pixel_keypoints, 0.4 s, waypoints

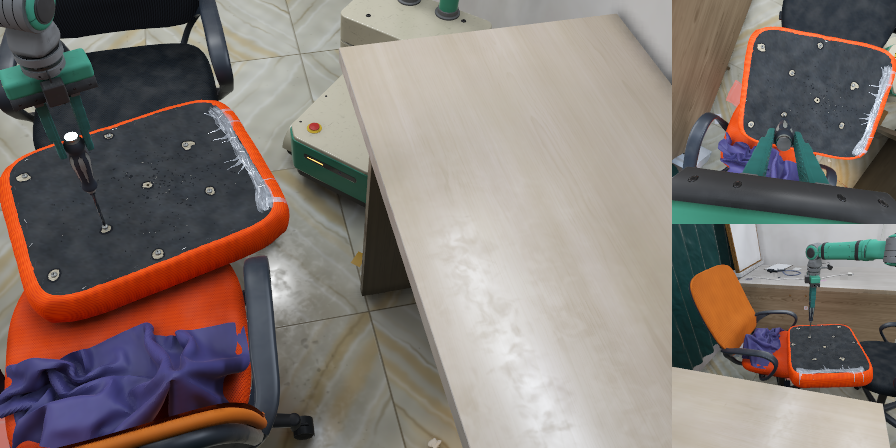R -447 -134 1133, -3 63 77, 87 -37 33, 35. Camera 1684, 1 -61 -79

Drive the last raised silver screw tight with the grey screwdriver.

R218295497234393493243365502
